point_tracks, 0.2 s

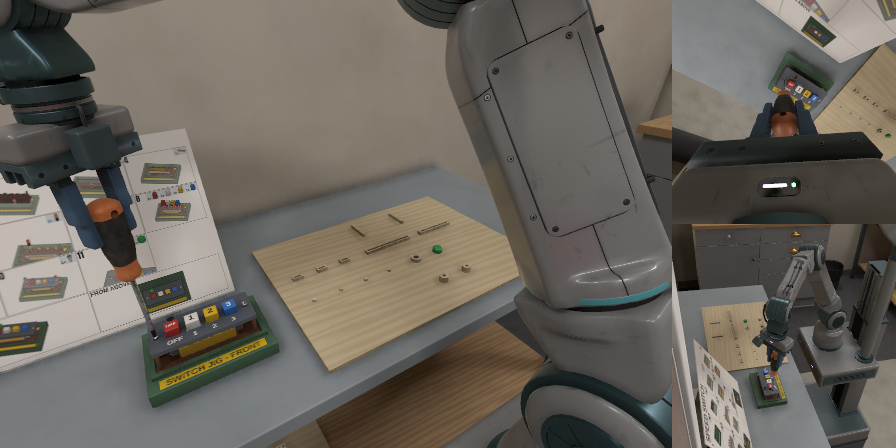R -251 4 395, 6 87 50, 43 -47 77, 31. Camera 1270, -4 -87 -49
0: (59.5, 116.3, 0.335)
1: (85.0, 238.2, 0.375)
2: (127.6, 216.0, 0.415)

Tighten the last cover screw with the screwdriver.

0: (64.8, 120.2, 0.340)
1: (88.5, 236.1, 0.387)
2: (129.9, 222.8, 0.410)
